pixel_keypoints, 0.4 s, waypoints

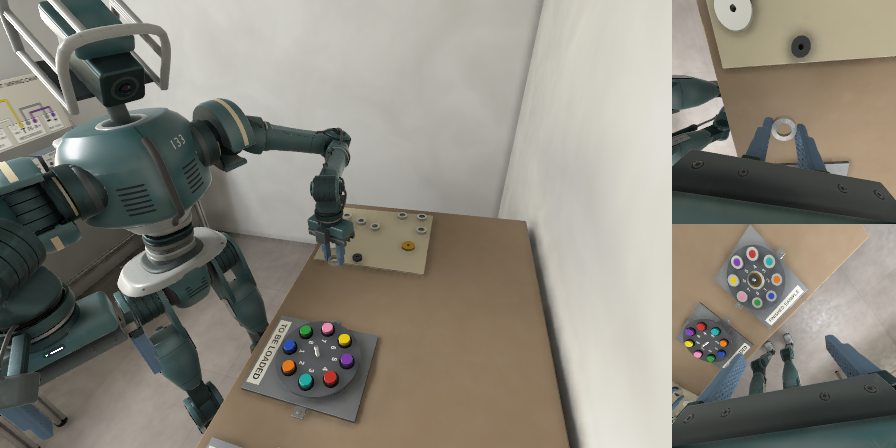R -283 203 417, 9 82 56, -78 41 -47, 110. L -5 90 915, 8 82 56, 82 26 -51, 32. Base. Camera 1542, -9 -82 -56

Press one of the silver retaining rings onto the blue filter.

R211653500 L465548364479611376464601374 B500500500
